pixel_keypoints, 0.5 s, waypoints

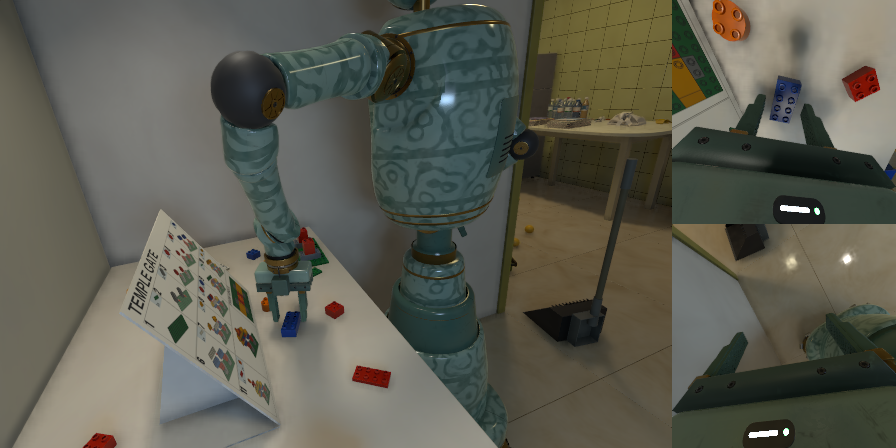R 454 10 1270, 52 77 37, 8 39 -92, 110. L -101 198 737, 7 93 36, 100 -4 -9, 50. Base. Camera 1240, -8 -93 -37

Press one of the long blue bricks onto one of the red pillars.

R606464500612493500626513500 L448570509470642508439642508 B500500500
